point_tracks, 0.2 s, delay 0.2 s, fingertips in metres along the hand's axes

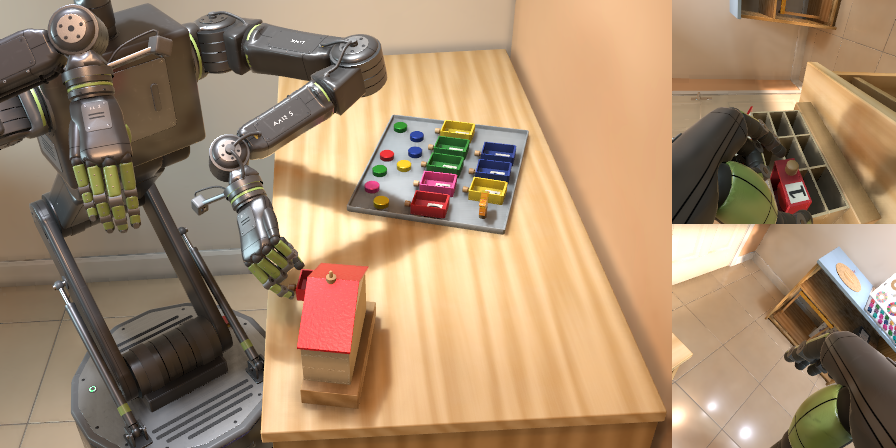R -286 -38 1122, 4 79 61, 28 58 -77, 96, tips 15 -12 123, 21 106 124, 4 106 125, -13 107 122, -28 104 102. L -72 88 1346, 68 64 34, 18 -60 78, 37, tips 15 -11 124, 15 -82 125, 7 -44 73, -10 -42 63, -22 -40 58. Base. Camera 1000, -4 -79 -61
0: (106.9, 118.8, 1.049)
1: (121.9, 172.4, 1.167)
2: (129.2, 219.5, 1.078)
3 thumb: (0.015, -0.012, 0.123)
4 index: (0.021, 0.106, 0.124)
5 middle: (0.004, 0.106, 0.125)
6 ring: (-0.013, 0.107, 0.122)
7 little: (-0.028, 0.104, 0.102)
10: (238.0, 229.5, 1.305)
11: (294.9, 265.4, 1.368)
12: (287.3, 288.1, 1.323)
13 thumb: (0.015, -0.011, 0.124)
14 index: (0.015, -0.082, 0.125)
15 middle: (0.007, -0.044, 0.073)
16 ring: (-0.010, -0.042, 0.063)
17 little: (-0.022, -0.040, 0.058)
base: (0.000, 0.000, 0.000)

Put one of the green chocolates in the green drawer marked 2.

0: (106.8, 118.8, 1.049)
1: (121.7, 172.5, 1.166)
2: (129.1, 219.6, 1.078)
10: (232.3, 222.7, 1.330)
11: (289.9, 257.1, 1.391)
12: (282.3, 279.1, 1.347)
13 thumb: (0.014, -0.011, 0.124)
15 middle: (0.007, -0.044, 0.074)
16 ring: (-0.010, -0.040, 0.066)
17 little: (-0.022, -0.040, 0.059)
